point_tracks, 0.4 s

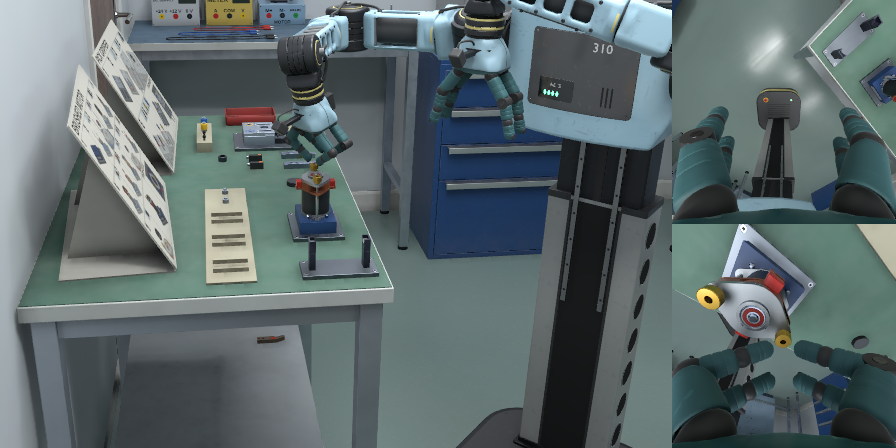R -26 -118 1636, 17 82 55, -70 -29 66, 17, tips 18 -17 109, 19 16 109, -19 16 109, -19 -17 109. L 222 -163 1356, -1 92 40, -80 -25 55, 112, tips 19 66 131, 19 -66 131, -19 -66 131, -19 66 131. Base. Camera 657, 2 -92 -40
0: (309.6, 104.6, 1.570)
1: (328.0, 163.5, 1.624)
2: (314.7, 158.7, 1.648)
3: (0.018, -0.017, 0.109)
4: (0.019, 0.016, 0.109)
5: (-0.019, 0.016, 0.109)
6: (-0.019, -0.017, 0.109)
10: (482.1, 43.3, 1.308)
11: (439.7, 112.1, 1.392)
12: (514.0, 127.4, 1.320)
13: (0.019, 0.066, 0.131)
14: (0.019, -0.066, 0.131)
15: (-0.019, -0.066, 0.131)
16: (-0.019, 0.066, 0.131)
base: (0.000, 0.000, 0.000)

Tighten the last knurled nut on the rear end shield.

0: (314.6, 105.9, 1.568)
1: (319.3, 159.9, 1.646)
2: (300.5, 161.4, 1.637)
3: (0.018, -0.016, 0.108)
4: (0.019, 0.017, 0.109)
5: (-0.019, 0.017, 0.109)
6: (-0.019, -0.016, 0.109)
10: (482.1, 43.3, 1.308)
11: (439.7, 112.0, 1.392)
12: (514.0, 127.4, 1.320)
